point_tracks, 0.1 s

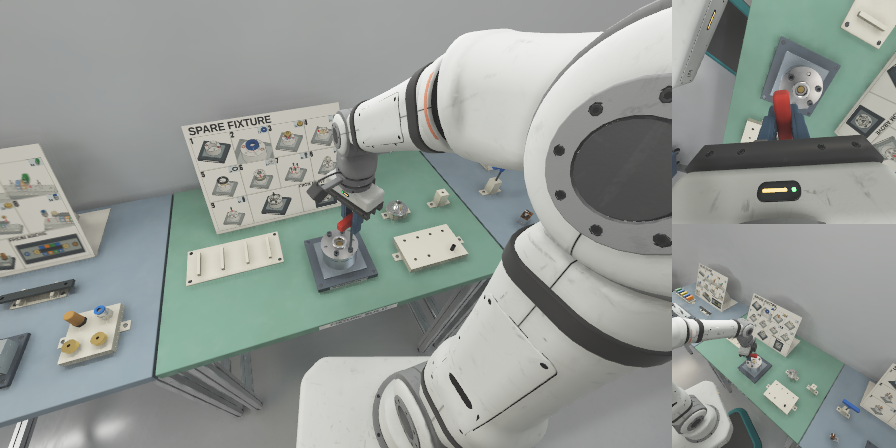R 34 1 606, 0 66 76, -70 -54 46, 17. Camera 1489, 0 -65 -76
0: (353.7, 181.1, 0.515)
1: (356.9, 228.2, 0.597)
2: (344.5, 218.9, 0.614)

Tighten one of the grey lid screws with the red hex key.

0: (354.6, 175.2, 0.503)
1: (355.3, 221.6, 0.589)
2: (347.6, 217.1, 0.598)
